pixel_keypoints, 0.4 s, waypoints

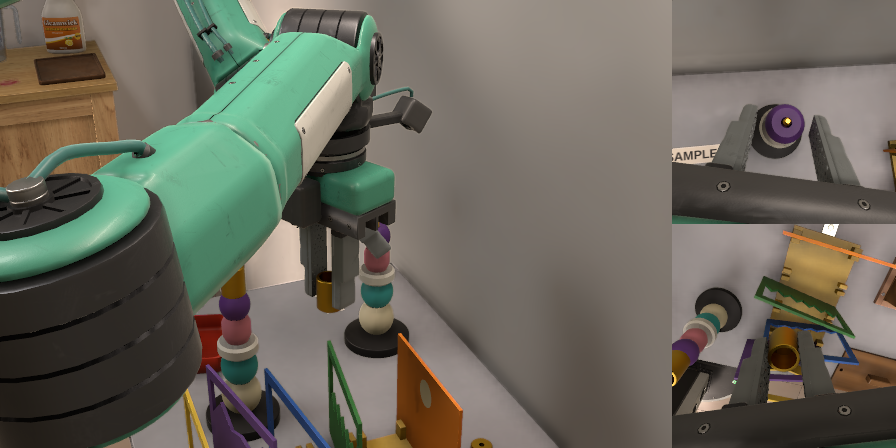R -6 56 781, 1 90 43, 72 29 -63, 23. L 43 12 997, 59 69 42, 12 44 -89, 44. Camera 590, -2 -90 -44

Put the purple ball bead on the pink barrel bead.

R491403500485586491501597509 L433423503511561482499498518
